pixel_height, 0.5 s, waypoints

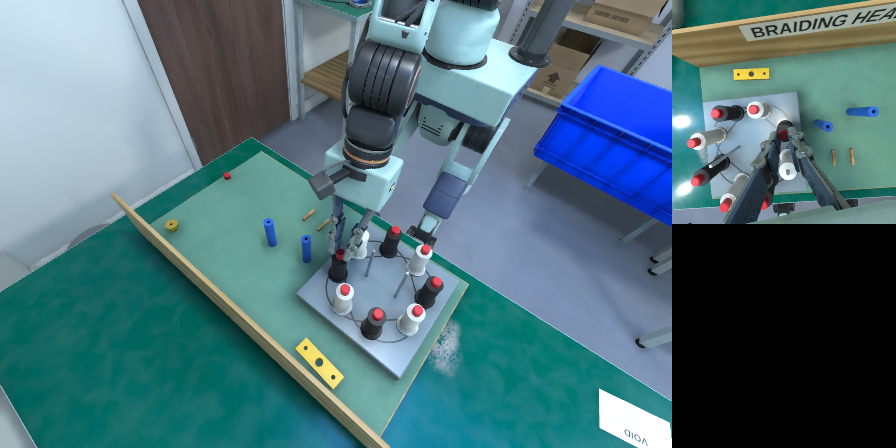R 38 450 287, -10 98 -17, -87 0 49, 15. Base. Camera 589, 5 80 60, 100 -6 0

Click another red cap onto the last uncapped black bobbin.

R341251119500500500485 B500500500
